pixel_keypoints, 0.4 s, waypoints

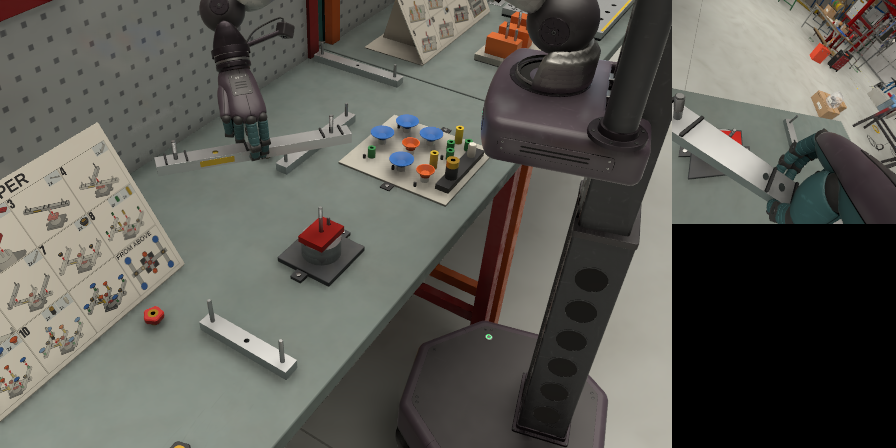R -142 -137 1223, -1 75 66, 32 63 -71, 25, tips 15 26 124, 23 66 125, 6 66 125, -10 43 56, -22 42 51. Base. Camera 909, 0 -76 -65

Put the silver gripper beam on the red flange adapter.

R476346487471429480484438495t501521494i499489497m499490496r500500500l500500500 B500500500
